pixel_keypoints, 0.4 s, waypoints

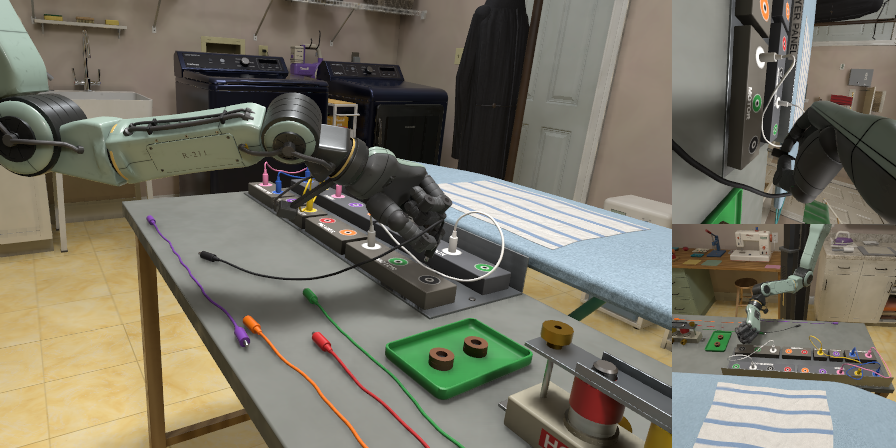R 146 30 713, 66 73 -16, 48 -25 84, 0, tips 21 41 128, 25 65 131, 8 54 75, -13 51 67. Base. Camera 329, 6 -95 -31

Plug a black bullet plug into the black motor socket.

R544463505603553510606546511t502510496i502491495m500499500r500500500 B500500500
